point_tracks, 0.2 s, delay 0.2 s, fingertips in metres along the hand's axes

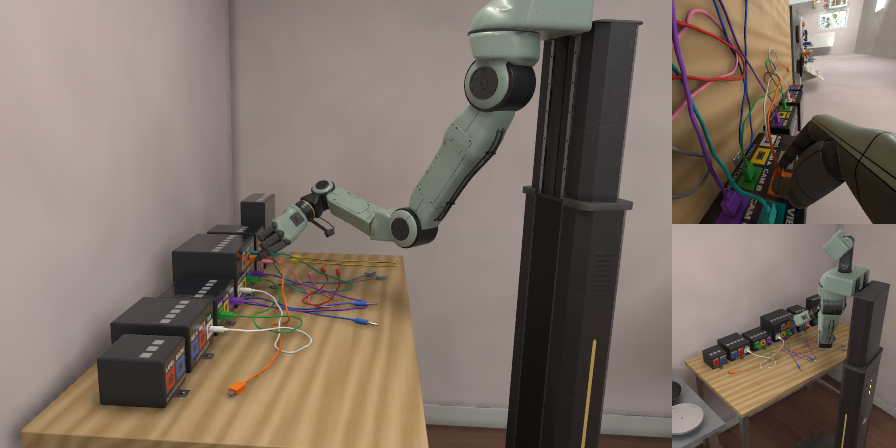R -210 87 1597, -78 60 15, -8 15 -99, 4, tips 19 40 148, 22 72 150, 8 54 76, -13 52 68. Base. Camera 525, 1 -98 -20
0: (292.9, 228.2, 1.578)
1: (260.5, 253.3, 1.608)
2: (258.8, 255.0, 1.585)
3 thumb: (0.019, 0.040, 0.148)
4 index: (0.022, 0.072, 0.150)
5 middle: (0.008, 0.054, 0.076)
6 ring: (-0.013, 0.052, 0.068)
base: (0.000, 0.000, 0.000)

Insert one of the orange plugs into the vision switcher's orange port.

0: (290.2, 228.5, 1.580)
1: (257.6, 253.5, 1.608)
2: (256.1, 254.9, 1.588)
3 thumb: (0.023, 0.076, 0.132)
4 index: (0.028, 0.036, 0.132)
6 ring: (-0.013, 0.052, 0.067)
